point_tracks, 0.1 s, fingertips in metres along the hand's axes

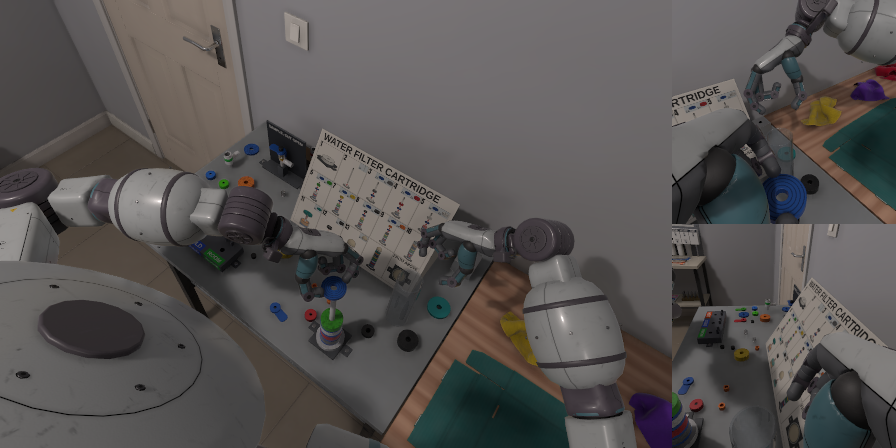R 221 97 958, -44 68 58, -45 -73 51, 38, tips 22 18 143, 22 98 144, 9 54 93. L -5 135 874, 20 85 49, -85 40 -34, 26, tips 24 -26 133, 25 -90 135, 9 -56 78. Base. Camera 1063, 4 -59 -81
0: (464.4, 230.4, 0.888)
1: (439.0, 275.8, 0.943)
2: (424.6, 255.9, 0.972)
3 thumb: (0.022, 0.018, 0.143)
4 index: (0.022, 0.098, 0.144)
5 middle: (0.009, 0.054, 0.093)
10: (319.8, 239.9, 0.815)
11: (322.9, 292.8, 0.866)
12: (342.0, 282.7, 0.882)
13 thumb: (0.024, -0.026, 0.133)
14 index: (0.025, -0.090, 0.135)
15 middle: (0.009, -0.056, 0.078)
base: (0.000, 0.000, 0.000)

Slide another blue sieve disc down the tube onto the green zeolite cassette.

0: (464.4, 230.1, 0.887)
1: (438.8, 275.4, 0.942)
2: (424.6, 255.6, 0.972)
10: (320.6, 243.3, 0.822)
11: (327.0, 293.8, 0.876)
12: (339.6, 287.0, 0.886)
13 thumb: (0.024, -0.030, 0.132)
14 index: (0.026, -0.086, 0.134)
